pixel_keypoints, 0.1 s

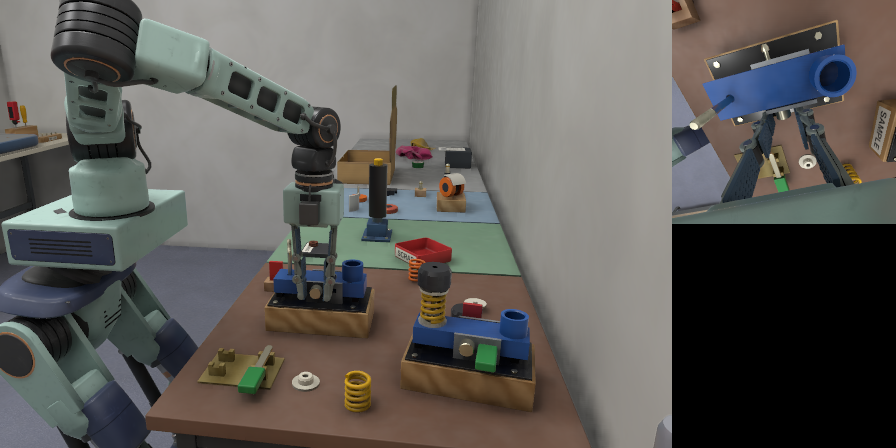R -38 111 976, 0 96 28, 99 4 -14, 34. Base. Camera 483, -1 -96 -29

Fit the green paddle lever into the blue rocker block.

R477488496 B500500500
